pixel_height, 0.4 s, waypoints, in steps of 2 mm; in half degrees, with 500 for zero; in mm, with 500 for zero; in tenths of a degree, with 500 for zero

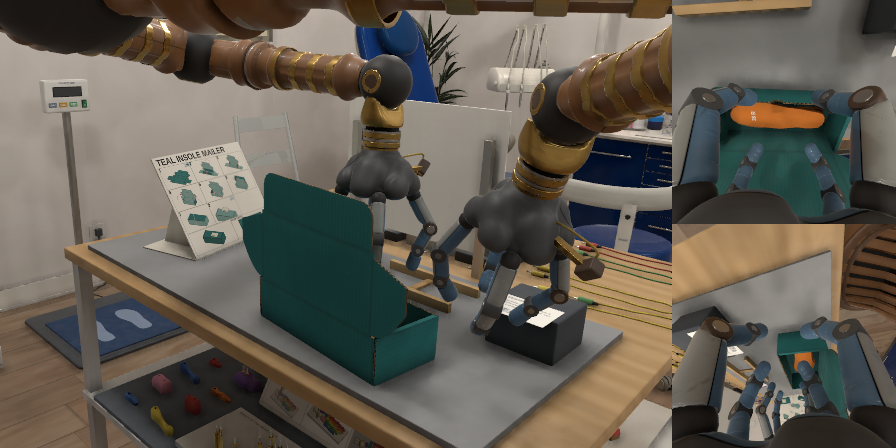R 206 327 745, -16 94 30, -94 -24 24, 70, tips 0 -45 179, 45 0 179, 0 44 179, -44 0 179. L 70 344 948, -3 100 -5, 100 3 -4, 108, tips 0 64 179, 64 0 179, 0 -63 179, -63 0 179. Base. Camera 1308, 1 29 96, 100 -3 0

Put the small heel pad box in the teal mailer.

R484300491500500500499t500500500i500500500m500500500r500500500 L365232481500481495507t500503500i505500500m500496500r496500500 B500500500
